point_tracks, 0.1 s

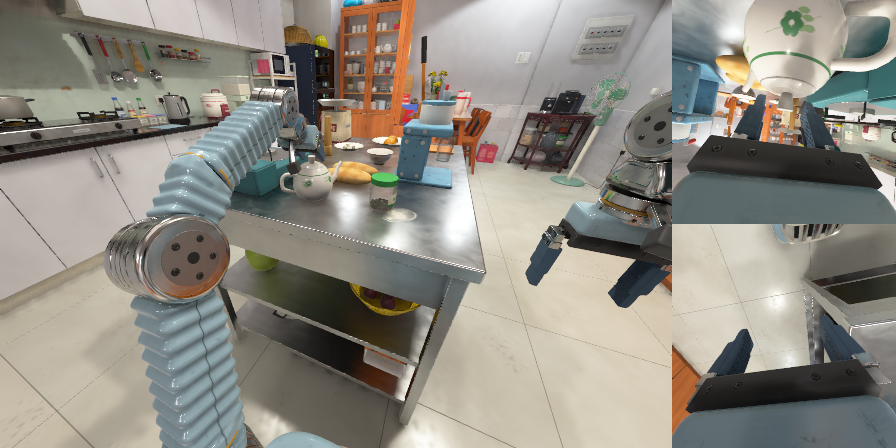R 366 92 342, 0 85 52, -92 -21 34, 94. L -69 -200 647, 21 11 97, -96 -14 23, 50. Camera 297, 0 -85 -52
0: (628.4, 214.7, 0.280)
1: (625.4, 295.0, 0.323)
2: (529.5, 272.6, 0.362)
10: (295.0, 133.2, 0.530)
11: (299.8, 152.9, 0.654)
12: (322.7, 154.7, 0.639)

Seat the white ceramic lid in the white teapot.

0: (628.9, 214.8, 0.279)
1: (625.7, 295.1, 0.323)
2: (529.7, 272.6, 0.361)
10: (295.1, 133.1, 0.530)
11: (299.9, 152.9, 0.655)
12: (322.7, 154.7, 0.639)
